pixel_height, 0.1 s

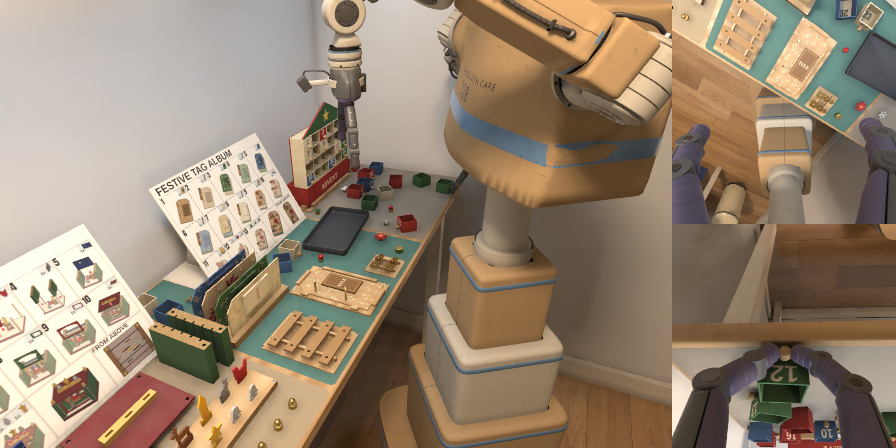R 369 662 1379, -36 90 22, -52 0 -86, 8, tips 0 -12 147, 0 13 147. L 9 299 827, 0 100 0, -14 0 99, 126, tips 0 75 146, 0 -74 147. Base. Camera 679, -2 49 87, 100 5 0

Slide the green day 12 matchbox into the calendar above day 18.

R454187018500500500492t500506496i500488494 L347146380 B500500500
